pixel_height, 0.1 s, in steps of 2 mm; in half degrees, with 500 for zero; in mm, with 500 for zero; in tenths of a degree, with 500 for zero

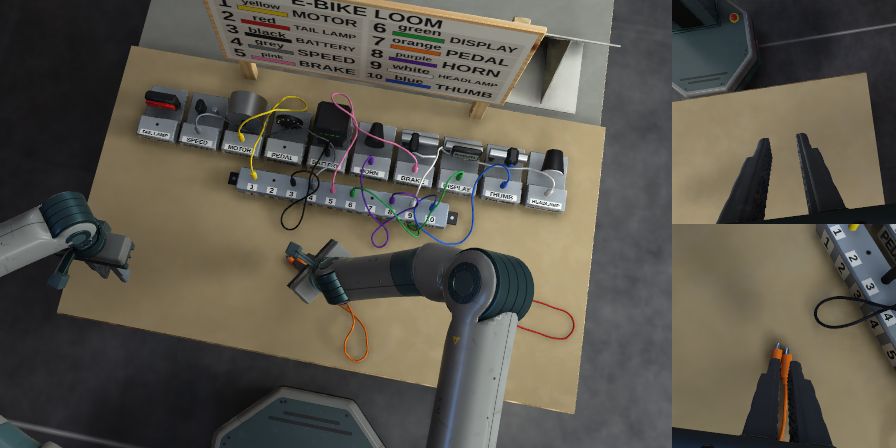R -88 1435 242, -31 91 29, 68 1 73, 9. L -437 1276 195, -3 98 -18, -98 0 19, 28. Base. Camera 2308, -1 98 22, 100 1 0

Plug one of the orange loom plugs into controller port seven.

R295257436490502488501 L114272516500500500500 B500500500
